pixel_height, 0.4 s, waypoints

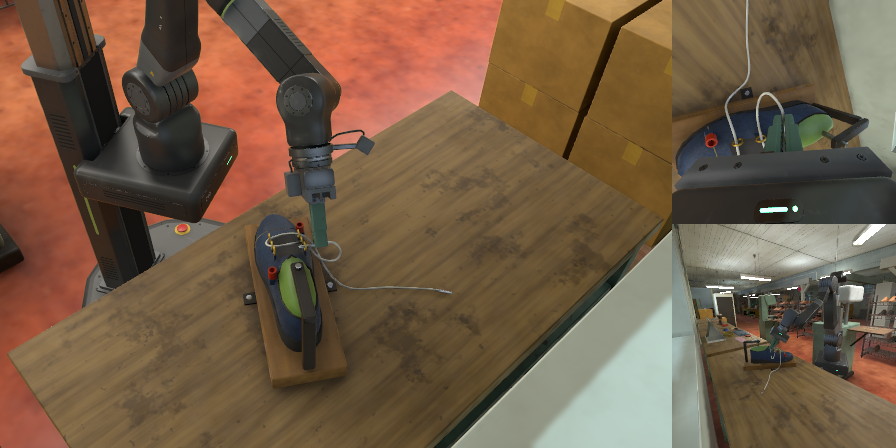R 3 809 712, 12 83 -54, 18 -56 -81, 3. Camera 946, 3 74 68, 100 -3 0

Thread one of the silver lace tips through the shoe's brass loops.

R312239136500500500522
